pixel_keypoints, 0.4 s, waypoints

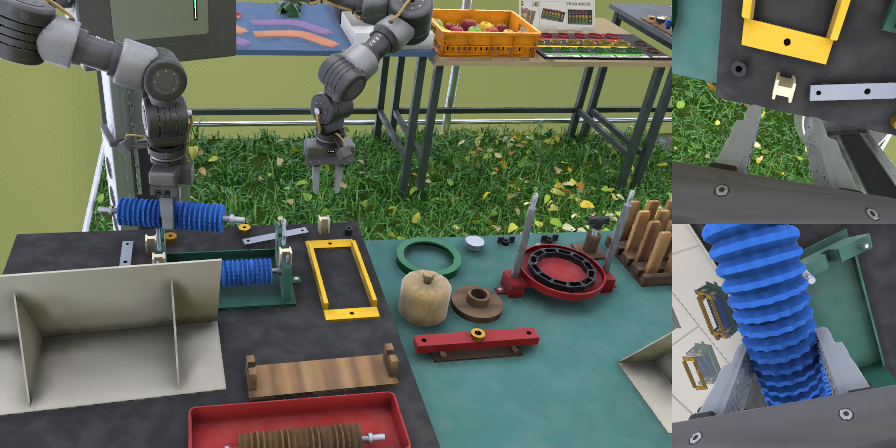R -321 -19 1364, -7 84 54, 3 -54 84, 54. L -23 -87 1661, -7 84 54, -98 4 -18, 40. Base. Camera 957, 7 -84 -54

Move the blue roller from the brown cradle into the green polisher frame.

R369387549370477551371453543 L493376500477445500502443500 B500500500
